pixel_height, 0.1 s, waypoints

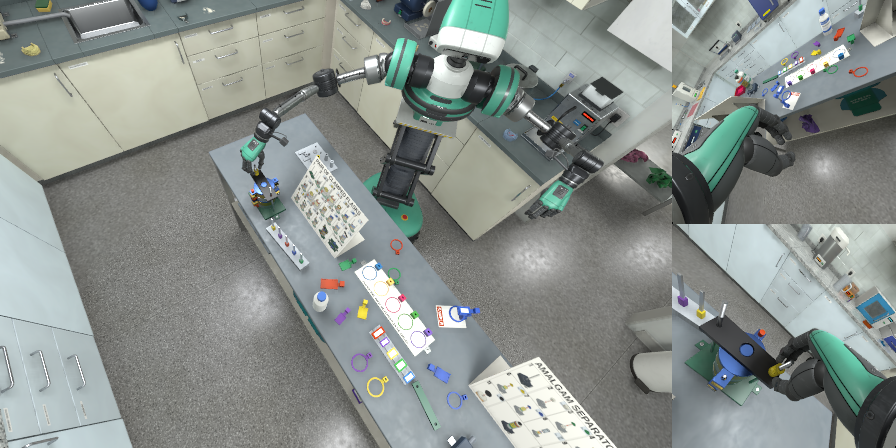R -222 1047 777, -1 100 -3, -71 -3 -70, 22, tips 15 28 125, 24 65 126, 6 66 125, -10 39 62, -22 40 57. L 805 892 553, 0 100 0, 62 0 78, 18, tips 15 -31 124, 23 -64 125, 6 -63 125, -10 -40 66, -22 -39 59. Base. Camera 1214, 9 88 46, 99 -10 0

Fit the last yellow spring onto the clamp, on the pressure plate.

R256158217500500500504t500498500i500502499m500502500r500501504l500500502 L531209322500501500500t500502500i501499500m500500500r500501500l500500500 B500500500
